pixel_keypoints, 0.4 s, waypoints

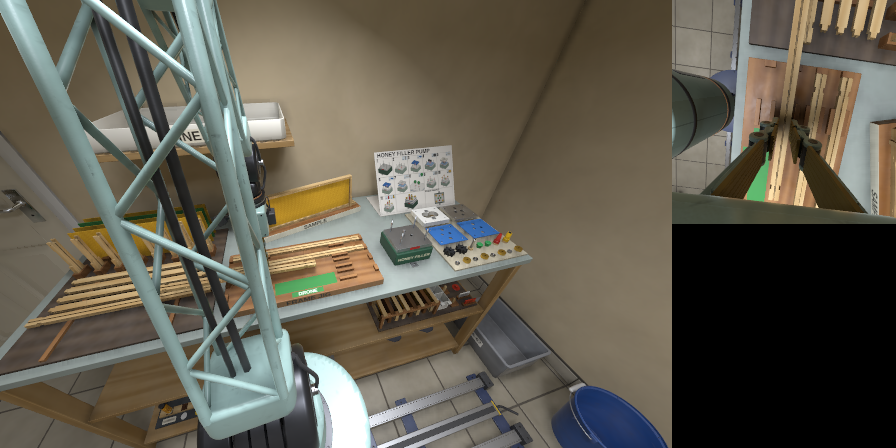R -229 136 706, -3 80 59, -26 -58 77, 21. Base. Head -106 37. Camera 629, 0 -80 -60

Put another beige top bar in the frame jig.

R468507557472555559470545546
